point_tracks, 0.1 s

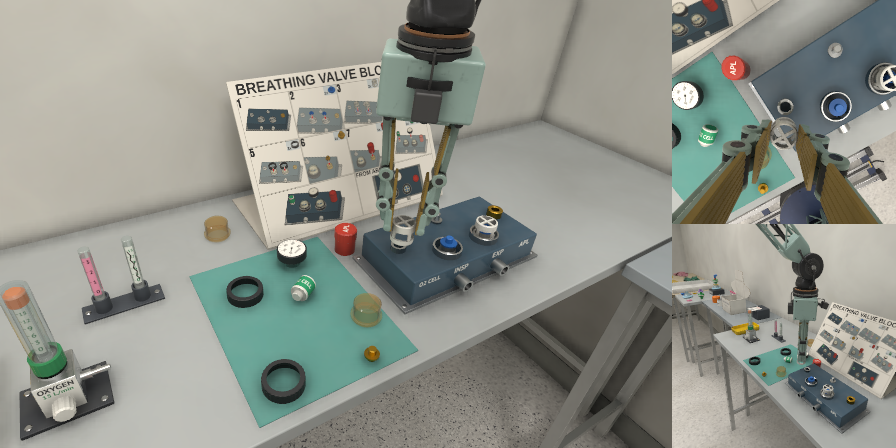R 105 -14 680, -5 82 57, 99 13 -10, 35. Base. Camera 512, 4 -82 -57
0: (417.0, 140.1, 0.611)
1: (386.5, 211.2, 0.683)
2: (423.0, 216.0, 0.677)
base: (0.000, 0.000, 0.000)

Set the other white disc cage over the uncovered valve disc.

0: (449.5, 132.6, 0.621)
1: (418.5, 203.6, 0.693)
2: (451.8, 207.6, 0.687)
